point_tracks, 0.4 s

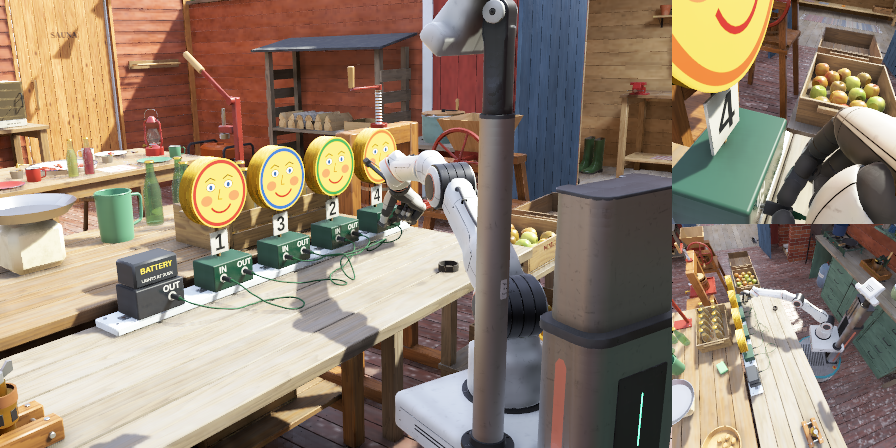R 170 5 2167, -32 79 53, 68 -20 70, 0, tips 23 51 155, 26 77 157, 9 64 89, -14 61 80, -31 59 73. Base. Camera 609, -3 -97 -26
0: (401.7, 194.1, 2.103)
1: (386.0, 225.1, 2.160)
2: (389.9, 223.8, 2.174)
3: (0.023, 0.051, 0.155)
4: (0.026, 0.077, 0.157)
5: (0.009, 0.064, 0.089)
6: (-0.014, 0.061, 0.080)
7: (-0.031, 0.059, 0.073)
base: (0.000, 0.000, 0.000)

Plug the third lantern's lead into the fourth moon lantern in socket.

0: (397.9, 193.1, 2.109)
1: (382.3, 223.9, 2.166)
2: (386.2, 222.7, 2.180)
3: (0.028, 0.080, 0.138)
4: (0.033, 0.049, 0.137)
6: (-0.014, 0.061, 0.079)
7: (-0.030, 0.059, 0.073)
